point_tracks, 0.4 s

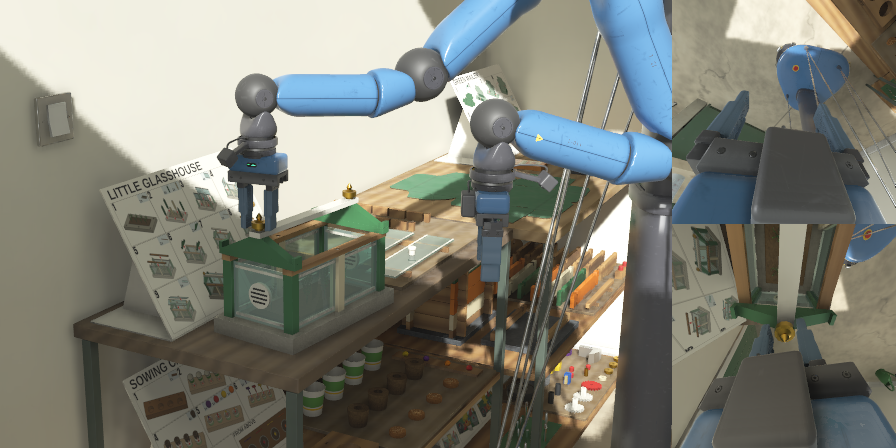R -136 -4 1857, -1 96 28, 93 11 -34, 35. L 240 61 1664, -1 96 28, 7 -28 96, 94. Base. Camera 734, 1 -96 -28
0: (256.8, 153.9, 1.824)
1: (243.5, 219.0, 1.867)
2: (272.1, 222.3, 1.848)
10: (490.7, 188.2, 1.630)
11: (484.9, 251.1, 1.718)
12: (489.5, 273.6, 1.609)
base: (0.000, 0.000, 0.000)

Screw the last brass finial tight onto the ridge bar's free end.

0: (257.3, 153.9, 1.824)
1: (243.6, 222.6, 1.845)
2: (272.4, 218.7, 1.870)
10: (490.8, 188.2, 1.630)
11: (485.0, 251.1, 1.718)
12: (489.6, 273.6, 1.609)
